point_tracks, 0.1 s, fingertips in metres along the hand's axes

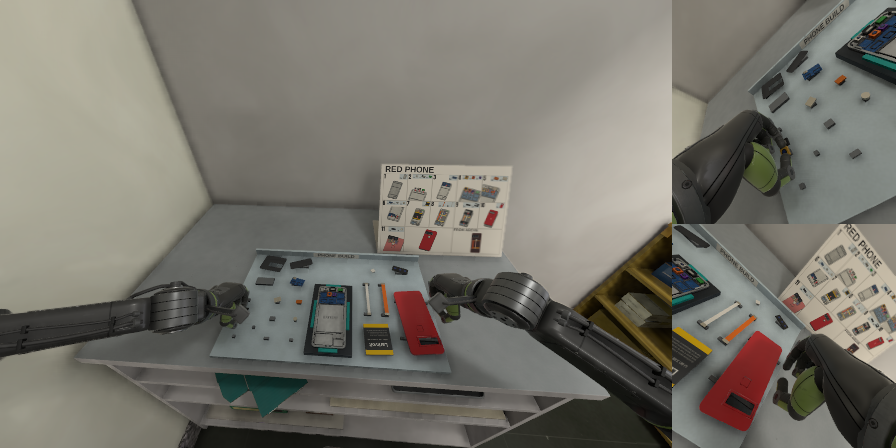R 242 203 536, -1 79 62, -7 -61 79, 5, tips 17 33 106, 18 61 108, 6 44 75, -10 40 66, -21 39 60. L -246 235 577, 0 79 61, -12 61 -79, 3, tips 18 -33 107, 18 -58 108, 6 -44 68, -10 -41 60, -21 -40 55. Base. Camera 558, 0 -79 -61
0: (452.7, 275.6, 0.462)
1: (438.5, 312.7, 0.526)
2: (434.0, 303.2, 0.545)
3 thumb: (0.017, 0.033, 0.106)
4 index: (0.018, 0.061, 0.108)
5 middle: (0.006, 0.044, 0.075)
6 ring: (-0.010, 0.040, 0.066)
7 little: (-0.021, 0.039, 0.060)
10: (226.0, 285.5, 0.504)
11: (237.6, 318.6, 0.568)
12: (241.7, 310.3, 0.586)
13 thumb: (0.018, -0.033, 0.107)
14 index: (0.018, -0.058, 0.108)
15 middle: (0.006, -0.044, 0.068)
16 ring: (-0.010, -0.041, 0.060)
17 little: (-0.021, -0.040, 0.055)
base: (0.000, 0.000, 0.000)

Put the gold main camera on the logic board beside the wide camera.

0: (452.8, 275.6, 0.462)
1: (438.5, 312.7, 0.526)
2: (434.1, 303.2, 0.545)
3 thumb: (0.018, 0.033, 0.106)
4 index: (0.018, 0.062, 0.108)
5 middle: (0.006, 0.044, 0.074)
7 little: (-0.022, 0.039, 0.059)
10: (227.2, 282.3, 0.499)
11: (239.1, 315.5, 0.565)
12: (242.6, 308.3, 0.581)
13 thumb: (0.017, -0.037, 0.105)
14 index: (0.018, -0.055, 0.107)
